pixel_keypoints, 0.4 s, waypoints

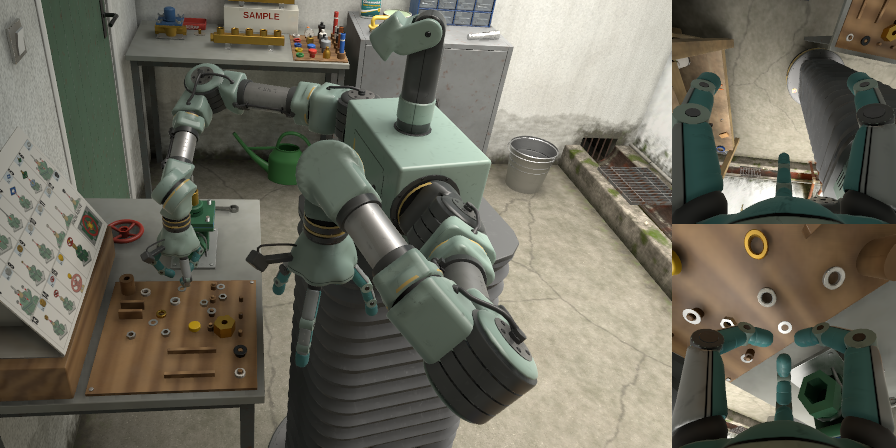R -361 124 1391, -9 81 58, -45 -55 70, 27, tips 0 -22 132, 19 11 133, -18 11 133. L -26 132 859, -9 81 57, -73 -44 52, 142, tips 0 82 147, 71 -41 147, -71 -41 147. Base. Camera 967, 9 -81 -57

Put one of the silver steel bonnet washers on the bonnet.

R343536519349607516344586519t500500500i500500500m499500500 L487537500 B500500500
